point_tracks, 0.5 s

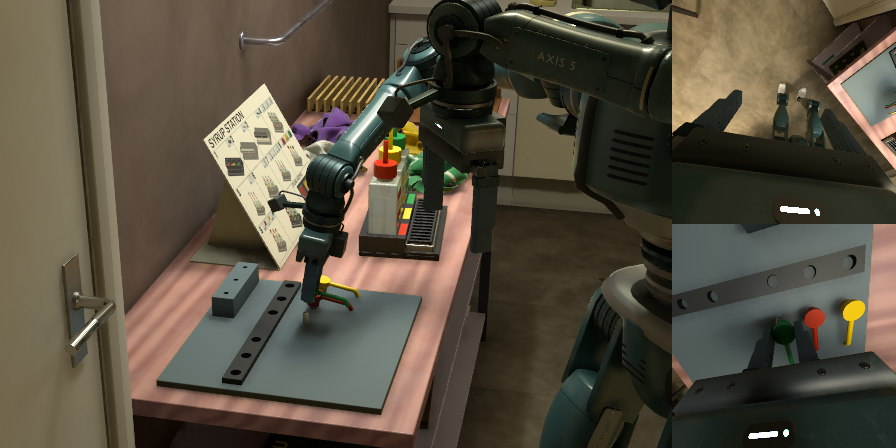R -43 110 1838, -16 89 42, 22 -38 90, 28. L 128 -5 1165, 0 92 39, -33 -37 87, 110. Base. Camera 884, 0 -92 -39
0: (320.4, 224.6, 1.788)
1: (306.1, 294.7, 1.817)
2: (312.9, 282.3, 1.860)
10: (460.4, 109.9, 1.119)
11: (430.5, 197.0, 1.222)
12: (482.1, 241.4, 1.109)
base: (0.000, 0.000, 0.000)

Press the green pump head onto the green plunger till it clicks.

0: (335.9, 164.9, 1.845)
1: (324.7, 233.3, 1.877)
2: (329.3, 224.7, 1.912)
10: (460.5, 109.6, 1.119)
11: (430.6, 196.8, 1.222)
12: (482.2, 241.2, 1.109)
